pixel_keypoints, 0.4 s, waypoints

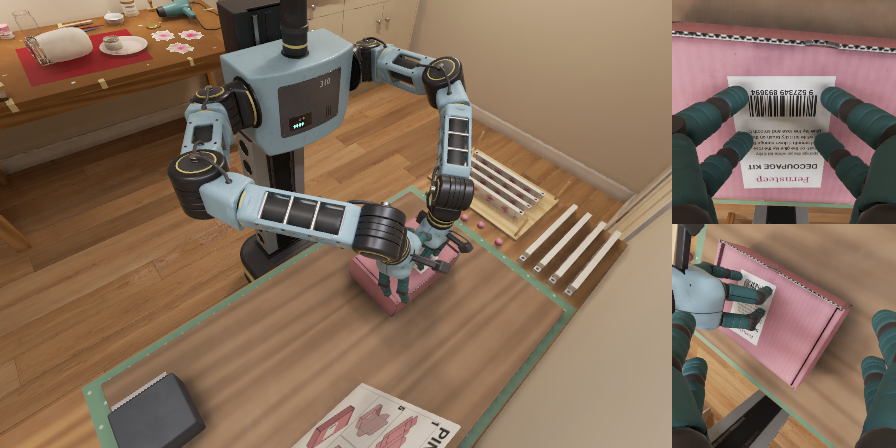R 143 80 657, 37 31 88, -38 91 -16, 112, tips 19 -66 131, 19 66 131, -19 66 131, -19 -66 131. L 221 77 837, -6 64 77, -73 50 -47, 47, tips 19 32 131, 19 -31 131, -19 -31 131, -19 31 131. Base. Camera 782, 6 -63 -77

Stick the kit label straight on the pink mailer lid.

R557537501t500500500m500500500r500500500 L591496523570549523585531518t500498500i500501500m500500500r500500500 B500500500
